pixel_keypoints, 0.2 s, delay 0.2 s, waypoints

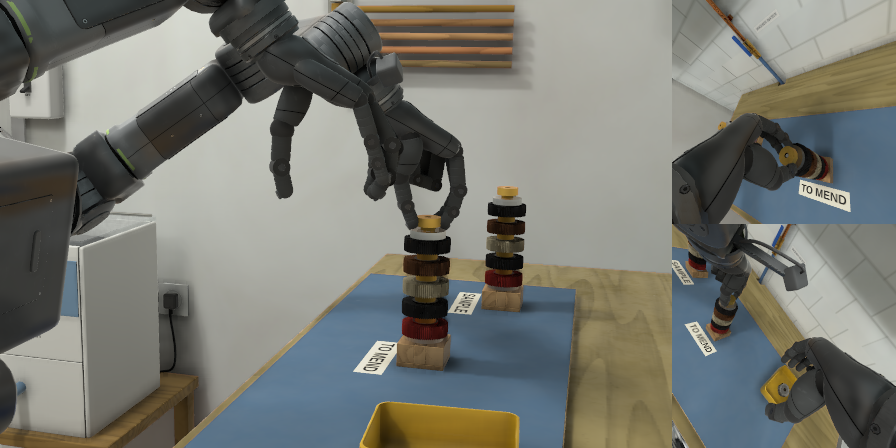R -6 -38 835, -1 98 17, 99 -1 14, 67, tips 15 5 124, 21 87 125, 4 88 125, -12 88 122, -27 90 109. L 106 -8 1042, -1 98 18, -95 5 -32, 20, tips 16 -29 124, 24 -65 125, 6 -63 125, -10 -40 61, -21 -40 55. Camera 1233, 1 -98 -18

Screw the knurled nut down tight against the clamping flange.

R494244496448441498535440497t500500500i500501500m500500500r500500500l500499500 L594332497581488499600487495t500479493i498512496m500509496r500499497l500499498
